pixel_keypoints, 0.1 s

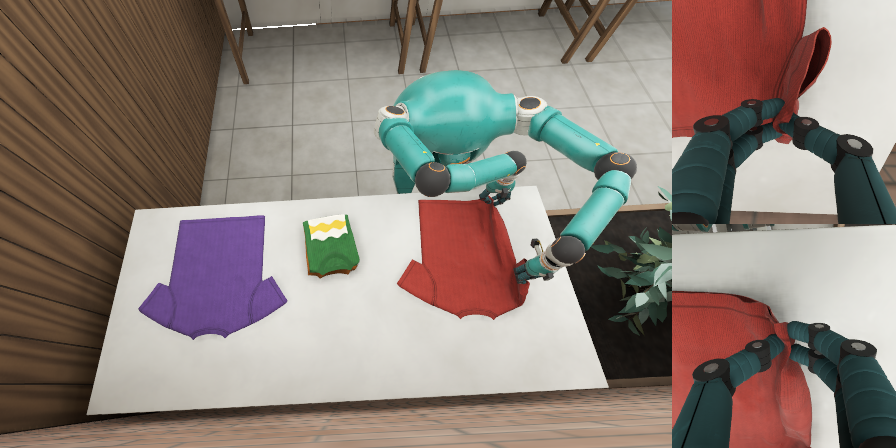R 570 -84 1236, 13 44 89, 99 -10 -9, 1, tips 0 -8 143, 12 10 146, -12 11 146. L 607 172 1081, 3 45 89, 100 -5 -1, 0, tips 0 3 141, 12 -7 144, -12 -7 144. Base. Camera 1963, -4 -43 -90

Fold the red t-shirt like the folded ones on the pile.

R658439502650465501653465501t500508496i500493497m500492497 Lt500479487i500519490m500519490 B500500500
